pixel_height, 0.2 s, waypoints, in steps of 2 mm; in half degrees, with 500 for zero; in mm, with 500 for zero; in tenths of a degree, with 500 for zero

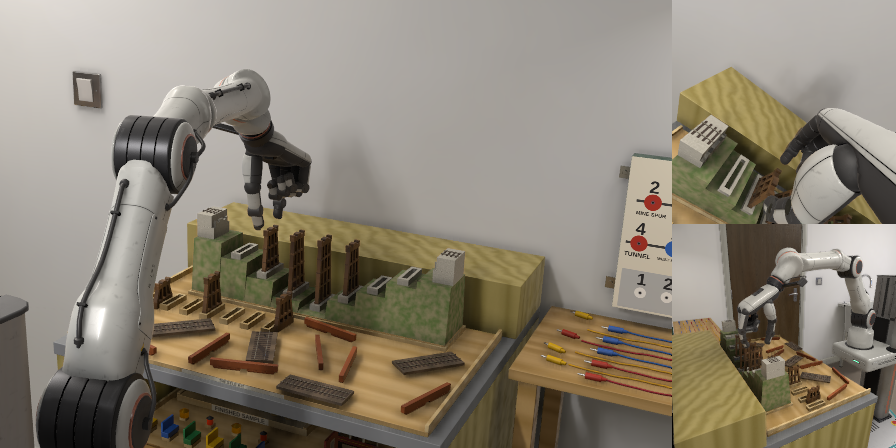R -116 545 1768, 1 100 1, 44 -1 90, 34, tips 21 28 176, 22 105 179, 9 62 105, -14 58 91, -31 56 82. Base. Camera 1597, 1 30 95, 100 -3 0

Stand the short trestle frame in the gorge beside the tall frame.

R236218527501500499499t500499500m500500500r500500502l501499503 B500500500
